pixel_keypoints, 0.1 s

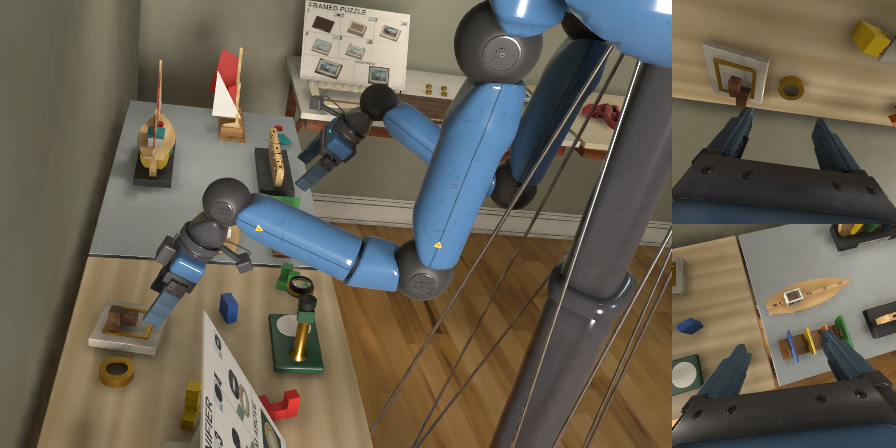R -67 -116 1545, -68 58 45, 1 -61 79, 94. L -294 128 1186, -57 72 38, 8 51 -85, 77. Base. Camera 895, 17 -86 -49

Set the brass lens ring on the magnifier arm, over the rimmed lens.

R506366500 L340552491314665497304604486 B500500500
